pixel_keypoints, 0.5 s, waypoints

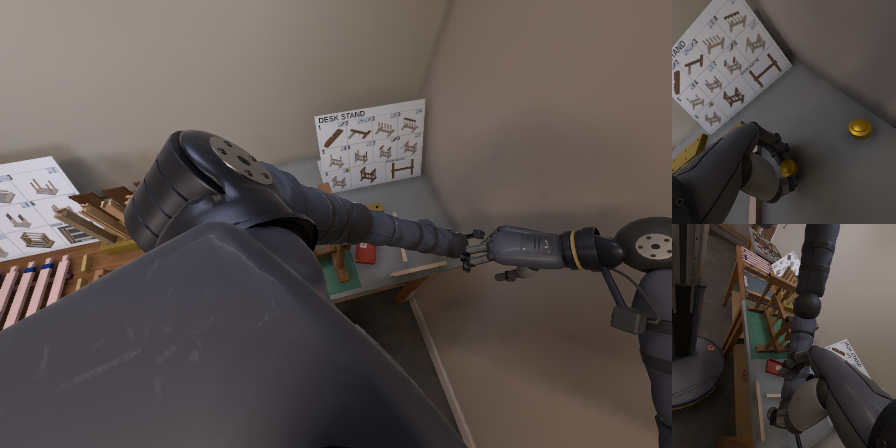R 298 93 491, -2 47 88, -92 -36 16, 47, tips 15 16 124, 23 78 125, 6 78 125, -10 40 66, -21 39 59. L 300 54 871, 0 47 88, 25 85 -45, 19, tips 14 -27 125, 24 -61 126, 6 -61 125, -10 -40 62, -21 -39 56. Base. Head 54 61. Camera 801, 0 -48 -88

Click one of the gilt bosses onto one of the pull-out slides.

R689533502662577502631558500t501500500m500500500r500500500l500500499 L594497497584525502581516494t502482495i498508497m500507497r500499496l500499496 B500500500
